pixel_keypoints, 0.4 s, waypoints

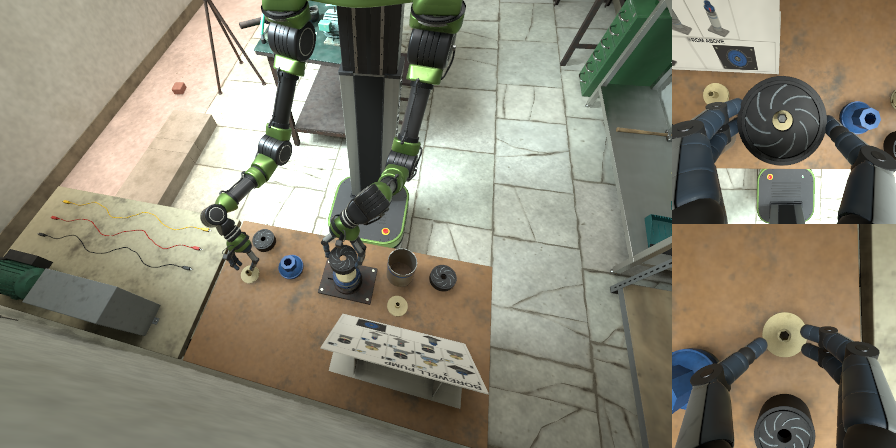R -345 159 1179, 0 78 62, -97 -15 20, 37, tips 0 -27 145, 12 26 146, -12 27 146. L 21 106 983, -4 81 59, -95 -22 24, 83, tips 0 49 145, 12 -50 147, -12 -51 146. Base. Camera 1961, -10 -48 -87

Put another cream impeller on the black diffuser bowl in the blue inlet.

R405534523417570522405566522t500499500i500500500m500501500 L509514543494552538519562543t500481499i500516499m500517499 B500500500
